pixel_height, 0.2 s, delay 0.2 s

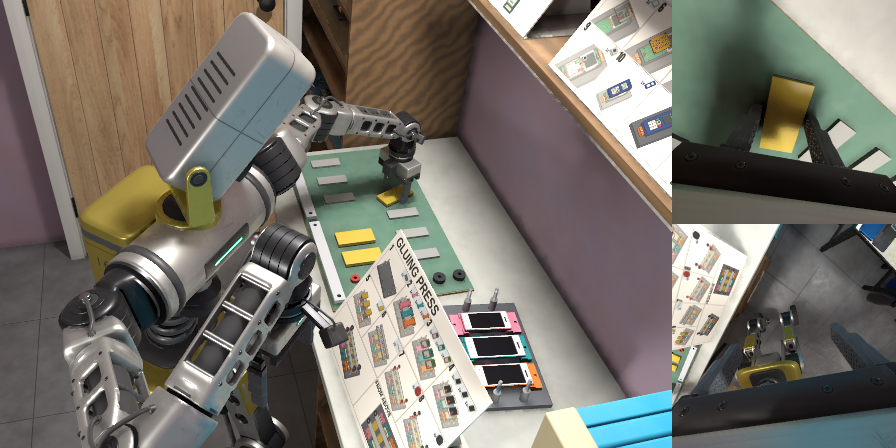R -30 792 606, 0 100 0, -48 0 -88, 110. L 220 1187 1483, 0 100 0, 61 0 -79, 54. Base. Camera 1211, 3 66 75, 100 -5 0

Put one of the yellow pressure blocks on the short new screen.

R282364419 L394192024500500500479 B500500500
